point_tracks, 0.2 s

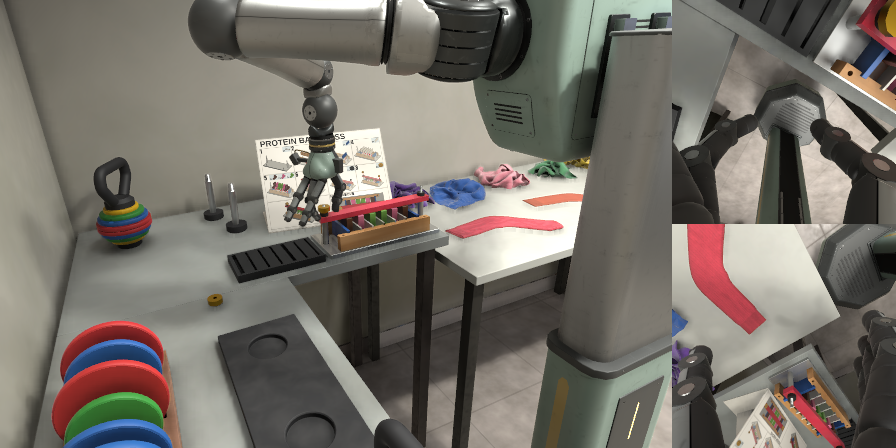R 494 -237 1229, 4 92 40, -8 40 -91, 126, tips 0 -76 145, 23 74 147, 0 74 147, -23 74 147. L -24 -33 1051, 5 92 40, 64 -34 69, 47, tips 0 33 145, 23 -103 129, 0 -31 147, -23 -103 129. Base. Camera 548, -4 -92 -39
0: (517.8, 93.2, 1.182)
1: (505.2, 132.2, 1.296)
2: (520.4, 143.9, 1.163)
3: (0.000, -0.076, 0.145)
4: (0.023, 0.074, 0.147)
5: (0.000, 0.074, 0.147)
6: (-0.023, 0.074, 0.147)
10: (321.9, 160.2, 1.003)
11: (334.1, 205.0, 1.074)
12: (315.7, 213.8, 1.028)
13: (0.000, 0.033, 0.145)
14: (0.023, -0.103, 0.129)
15: (0.000, -0.031, 0.147)
16: (-0.023, -0.103, 0.129)
base: (0.000, 0.000, 0.000)

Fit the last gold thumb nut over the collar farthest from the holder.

0: (517.6, 93.2, 1.182)
1: (505.0, 132.2, 1.296)
2: (520.2, 143.9, 1.163)
3: (0.000, -0.075, 0.145)
5: (0.000, 0.073, 0.147)
6: (-0.023, 0.073, 0.147)
10: (318.3, 161.9, 1.001)
11: (330.6, 206.6, 1.072)
12: (312.3, 215.6, 1.025)
14: (0.023, -0.102, 0.129)
15: (0.000, -0.032, 0.147)
